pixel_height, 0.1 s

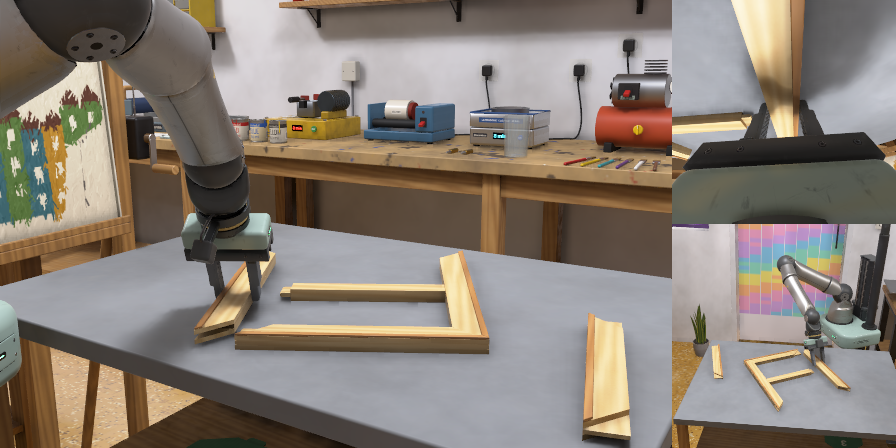R -143 317 1005, 4 90 43, -100 0 8, 40. Camera 340, 0 22 98, 100 2 0

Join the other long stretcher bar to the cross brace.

R240293018500500500461
